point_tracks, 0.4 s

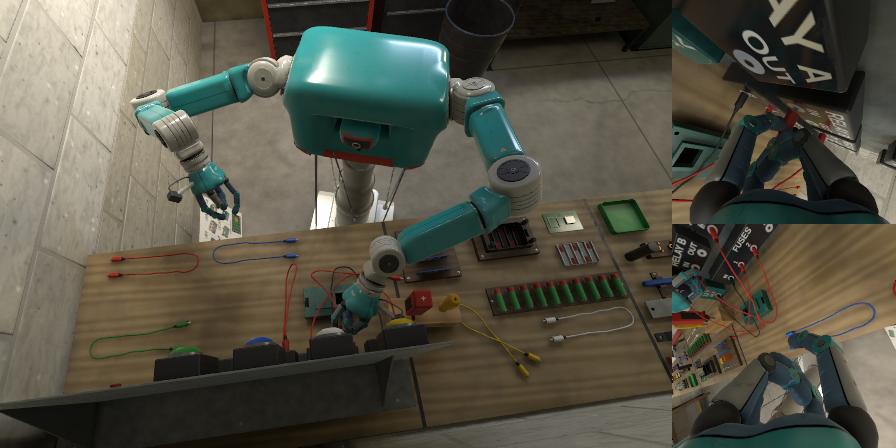R -262 -28 836, 35 78 52, -22 -47 86, 0, tips 0 22 80, 15 0 123, 0 -7 98, -15 0 123. L 19 247 790, -40 85 34, 25 46 -85, 0, tips 0 -22 80, 6 0 120, 0 8 98, -15 0 124. Base. Camera 1860, 1 -42 -91
0: (199.7, 168.7, 0.774)
1: (226.6, 213.4, 0.827)
2: (227.0, 209.8, 0.844)
3: (0.000, 0.022, 0.080)
4: (0.015, 0.000, 0.123)
5: (0.000, -0.007, 0.098)
6: (-0.015, 0.000, 0.123)
10: (366.1, 290.1, 0.749)
11: (344.5, 334.4, 0.782)
12: (342.1, 328.0, 0.799)
13: (0.000, -0.022, 0.080)
14: (0.006, 0.000, 0.120)
15: (0.000, 0.008, 0.098)
16: (-0.015, 0.000, 0.124)
base: (0.000, 0.000, 0.000)

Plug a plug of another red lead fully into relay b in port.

0: (199.5, 169.1, 0.774)
1: (226.4, 213.8, 0.827)
2: (226.8, 210.1, 0.844)
3: (0.000, 0.024, 0.085)
5: (0.000, -0.017, 0.087)
6: (-0.014, 0.000, 0.123)
10: (357.2, 292.0, 0.734)
11: (344.0, 336.6, 0.777)
12: (342.8, 330.0, 0.795)
13: (0.000, -0.023, 0.085)
14: (-0.008, 0.000, 0.111)
15: (0.000, 0.017, 0.087)
16: (0.003, 0.000, 0.115)
base: (0.000, 0.000, 0.001)
